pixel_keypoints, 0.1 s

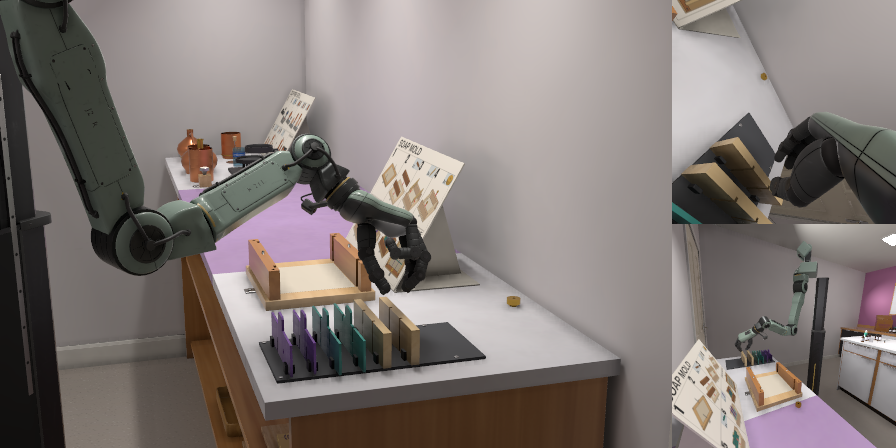R 103 100 1453, 17 95 -25, 96 -11 24, 23, tips 19 35 149, 31 77 150, 8 77 150, -13 48 79. Base. Camera 559, -1 -97 -24

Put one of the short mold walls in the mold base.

R549500496547602494574598495t500500500r500500499 B500500500
